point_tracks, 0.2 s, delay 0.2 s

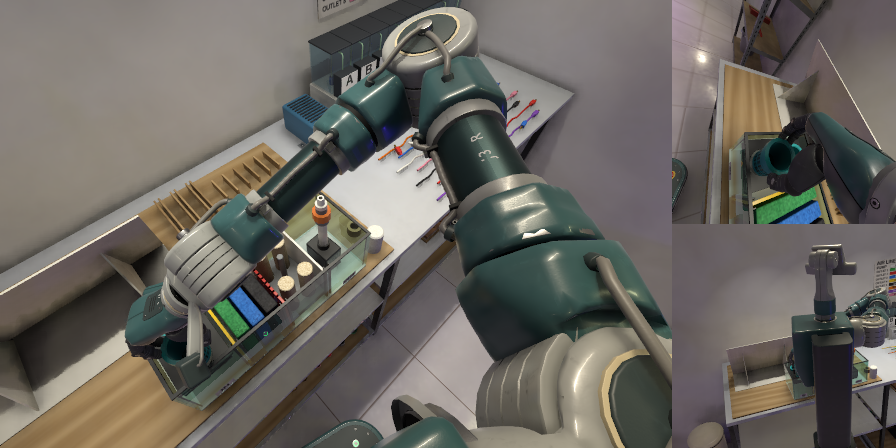R -234 179 498, 0 58 81, -99 12 -8, 52, tips 15 12 124, 24 79 125, 6 80 125, -10 43 56, -22 42 51. Base. Head -28 54. Camera 710, 0 -58 -81
0: (141.0, 314.2, 0.400)
1: (203.8, 339.1, 0.501)
2: (154.2, 346.1, 0.495)
3: (0.015, 0.012, 0.124)
4: (0.024, 0.079, 0.125)
5: (0.006, 0.080, 0.125)
6: (-0.010, 0.043, 0.056)
7: (-0.022, 0.042, 0.051)
base: (0.000, 0.000, 0.000)
head: (-0.490, 0.949)

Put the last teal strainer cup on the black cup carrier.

0: (143.5, 316.9, 0.409)
1: (199.6, 341.2, 0.509)
2: (160.7, 348.8, 0.503)
3: (0.016, 0.025, 0.123)
4: (0.023, 0.074, 0.125)
5: (0.006, 0.074, 0.124)
6: (-0.010, 0.044, 0.055)
7: (-0.021, 0.041, 0.052)
